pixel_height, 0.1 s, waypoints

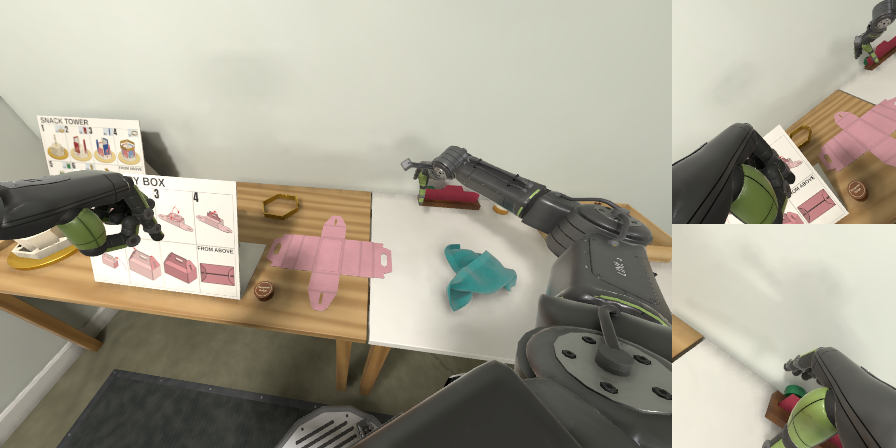R 288 443 656, 3 98 20, 10 -20 97, 96, tips 15 -12 123, 21 104 125, 4 107 125, -12 107 121, -27 102 103. L -257 227 221, 9 96 26, -21 27 -94, 0, tips 21 -44 80, 18 -48 125, 6 -44 74, -10 -40 66, -22 -39 59. Base. Head -24 43. Camera 545, 0 68 73, 100 0 0

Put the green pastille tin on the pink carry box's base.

R433186092501499499500t500500500i500502500m500499500r500500500l499503498 L152234318501500500500t500500500i500500500m500501500r500500501l500500500 B500500500 E502500
